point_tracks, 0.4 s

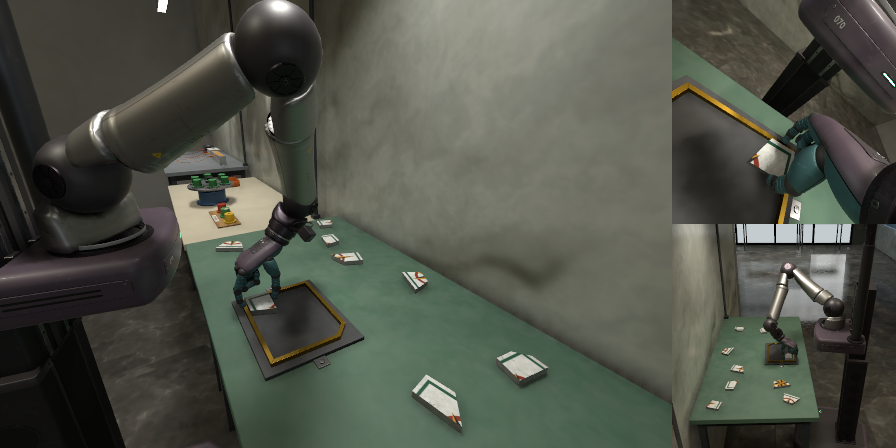R -173 164 679, -1 94 34, -88 15 -45, 37, tips 15 10 125, 15 80 126, 6 44 64, -10 42 57, -22 41 51. Base. Camera 425, 0 -94 -35
0: (252.4, 247.5, 0.638)
1: (269.3, 293.6, 0.692)
2: (243.7, 300.3, 0.667)
3: (0.015, 0.010, 0.125)
4: (0.015, 0.080, 0.126)
5: (0.006, 0.044, 0.064)
6: (-0.010, 0.042, 0.057)
7: (-0.022, 0.041, 0.051)
base: (0.000, 0.000, 0.000)

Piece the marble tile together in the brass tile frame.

0: (253.0, 240.9, 0.631)
1: (269.2, 288.5, 0.683)
2: (245.0, 294.2, 0.661)
3: (0.015, 0.014, 0.125)
4: (0.015, 0.078, 0.125)
5: (0.006, 0.044, 0.074)
6: (-0.010, 0.041, 0.066)
7: (-0.021, 0.039, 0.059)
